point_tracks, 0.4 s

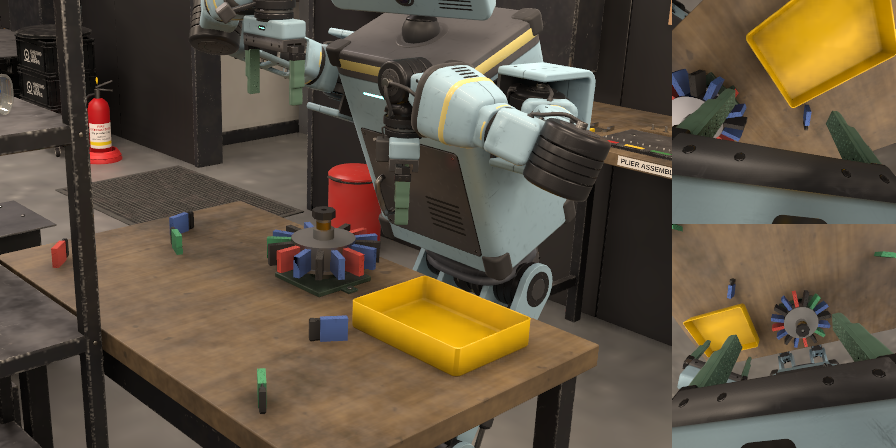R -103 -220 1589, -2 95 32, -63 -26 73, 109. L 107 -30 1578, -2 95 32, -6 32 -95, 110. Base. Camera 682, 2 -95 -32
0: (273.1, 17.5, 1.551)
1: (296.6, 97.1, 1.542)
2: (251.0, 84.8, 1.636)
10: (403.5, 133.8, 1.539)
11: (400.5, 217.2, 1.516)
12: (399.8, 193.4, 1.639)
base: (0.000, 0.000, 0.000)

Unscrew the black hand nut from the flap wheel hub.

0: (295.0, 61.7, 1.616)
1: (305.4, 136.3, 1.620)
2: (283.5, 126.3, 1.688)
10: (403.5, 133.7, 1.539)
11: (400.5, 217.0, 1.516)
12: (399.8, 193.3, 1.639)
